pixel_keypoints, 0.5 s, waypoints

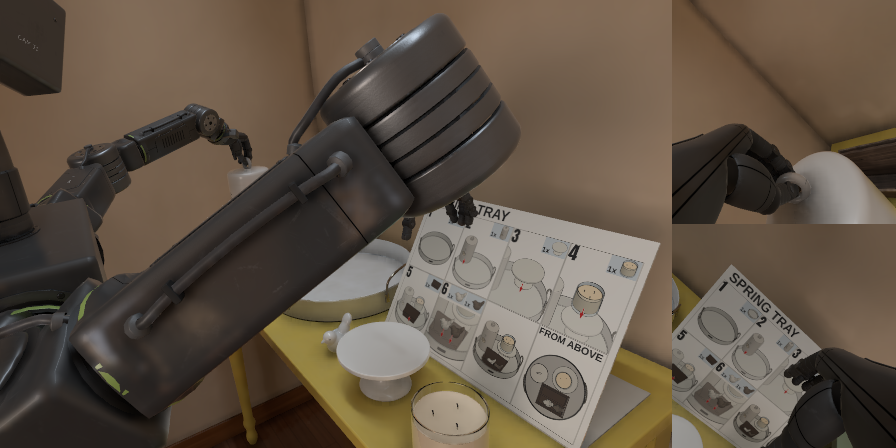R 145 2 669, 10 94 32, 86 -24 46, 81, tips 13 -10 103, 18 89 104, 3 90 105, -11 90 102, -24 88 86. L -257 -178 1272, 20 79 57, -32 61 -73, 0, tips 13 -37 104, 18 -46 105, 3 -50 105, -10 -43 102, -24 -45 92. Base. Camera 517, -10 -94 -32

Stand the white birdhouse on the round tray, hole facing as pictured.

R593382499 L406314469419377470422372470t500485493i499506497m500504498r500500500l500500500 B500500500
